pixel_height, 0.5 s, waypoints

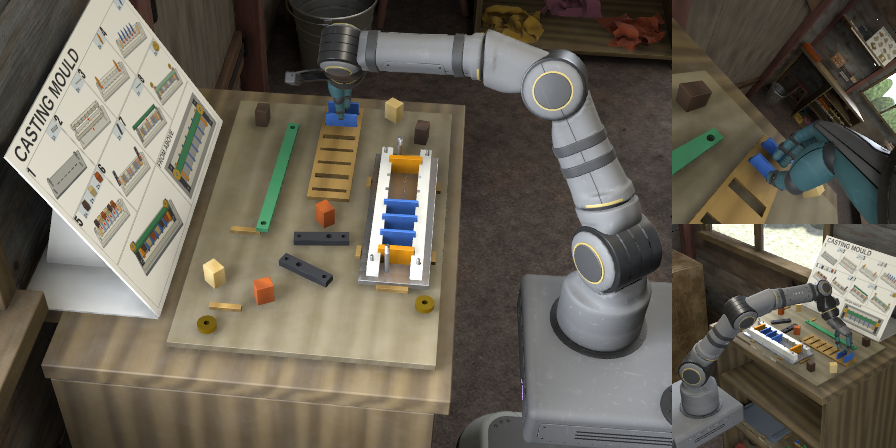R 1 1054 1393, 0 100 0, 12 0 99, 13, tips 12 26 105, 20 52 105, 6 52 105. Base. Camera 1112, -1 69 73, 100 1 0

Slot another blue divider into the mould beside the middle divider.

R341113045500500500499t500501500i500499500m500498500 B500500500
